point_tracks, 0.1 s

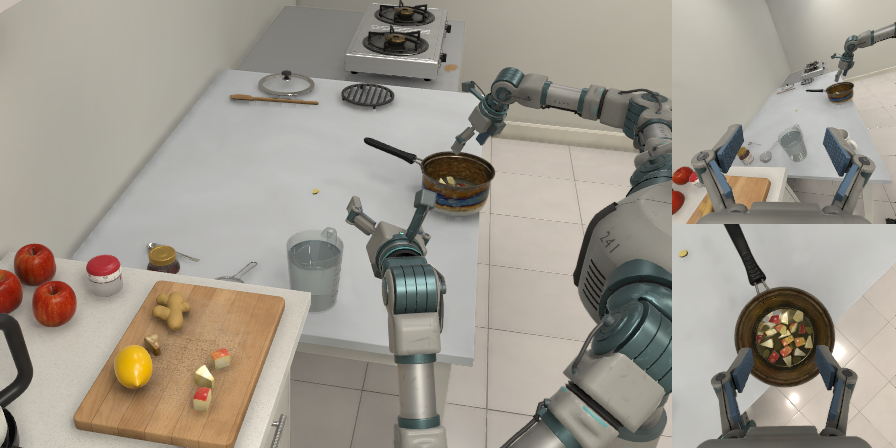R 335 -200 1969, -29 55 79, 79 -32 52, 78. L 75 -16 1230, -12 -48 87, 89 33 30, 96. Base. Camera 1828, 3 -84 -54
0: (488.6, 112.7, 1.875)
1: (453.6, 149.1, 1.944)
2: (480.7, 138.8, 1.994)
10: (396.5, 251.9, 1.126)
11: (414.0, 225.1, 1.247)
12: (349.7, 200.7, 1.212)
base: (0.000, 0.000, 0.000)

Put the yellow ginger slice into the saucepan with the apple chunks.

0: (490.6, 110.3, 1.867)
1: (454.9, 147.4, 1.934)
2: (483.4, 136.6, 1.987)
10: (396.3, 251.7, 1.126)
11: (413.7, 225.0, 1.248)
12: (349.5, 200.5, 1.213)
